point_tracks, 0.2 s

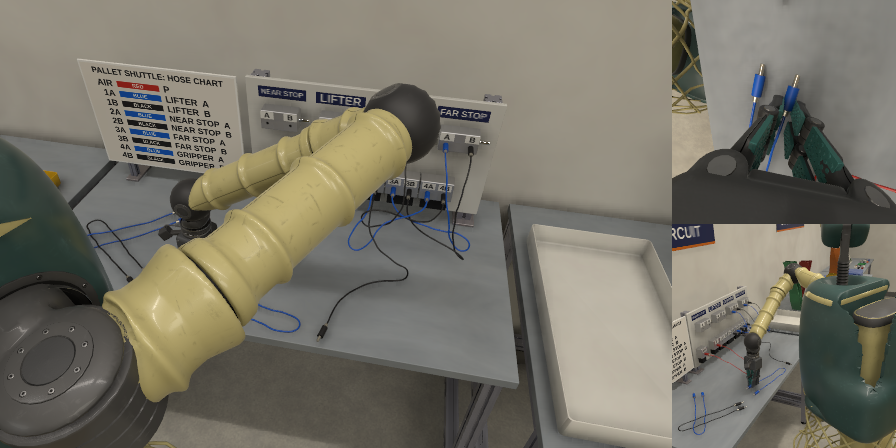R -312 120 1141, -9 74 67, 38 -59 71, 13. Base. Camera 1665, 3 -76 -65
0: (196.9, 237.6, 1.060)
1: (198.0, 278.9, 1.129)
2: (206.1, 269.6, 1.152)
base: (0.000, 0.000, 0.000)

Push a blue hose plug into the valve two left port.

0: (201.5, 222.6, 1.052)
1: (203.8, 263.1, 1.126)
2: (209.3, 257.8, 1.139)
